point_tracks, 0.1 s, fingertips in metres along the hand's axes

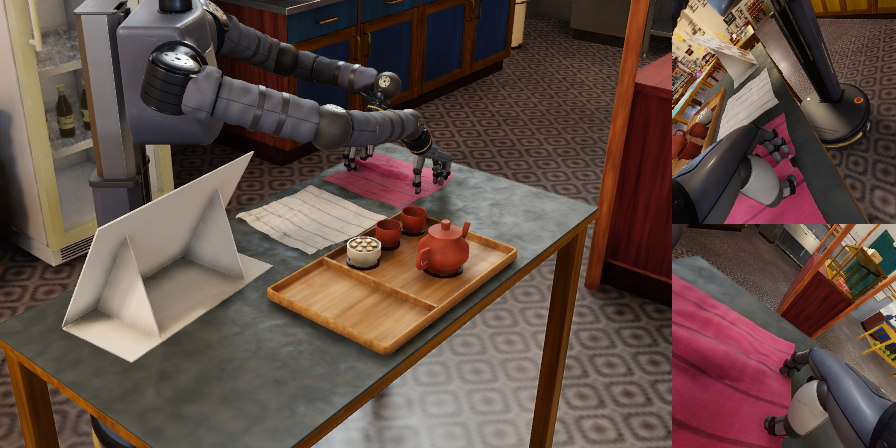R 236 -102 2130, 0 89 46, 72 -33 62, 64, tips 15 7 124, 23 85 126, 7 88 125, -10 40 66, -21 39 59. L 62 -163 2246, -1 89 46, 60 -36 71, 30, tips 16 -29 123, 23 -78 125, 6 -70 124, -10 -41 60, -22 -40 55. Base. Camera 1710, 0 -89 -46
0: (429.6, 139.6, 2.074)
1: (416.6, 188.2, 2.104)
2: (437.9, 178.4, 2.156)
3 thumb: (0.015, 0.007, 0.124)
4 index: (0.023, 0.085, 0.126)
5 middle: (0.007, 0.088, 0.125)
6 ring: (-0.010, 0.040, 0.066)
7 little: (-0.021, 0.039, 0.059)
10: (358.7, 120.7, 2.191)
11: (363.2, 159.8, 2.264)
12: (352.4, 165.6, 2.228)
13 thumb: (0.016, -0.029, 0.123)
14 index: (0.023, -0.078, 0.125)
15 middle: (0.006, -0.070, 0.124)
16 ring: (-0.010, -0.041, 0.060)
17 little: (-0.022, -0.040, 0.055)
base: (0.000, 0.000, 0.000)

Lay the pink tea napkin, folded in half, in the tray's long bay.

0: (429.7, 140.6, 2.076)
1: (418.7, 188.2, 2.110)
2: (435.4, 180.6, 2.152)
3 thumb: (0.015, 0.012, 0.124)
4 index: (0.023, 0.082, 0.126)
5 middle: (0.007, 0.084, 0.125)
6 ring: (-0.010, 0.040, 0.067)
10: (359.0, 121.5, 2.193)
11: (361.8, 161.4, 2.261)
12: (354.6, 165.3, 2.237)
13 thumb: (0.016, -0.038, 0.121)
14 index: (0.023, -0.066, 0.124)
15 middle: (0.006, -0.064, 0.123)
16 ring: (-0.010, -0.042, 0.058)
17 little: (-0.021, -0.041, 0.054)
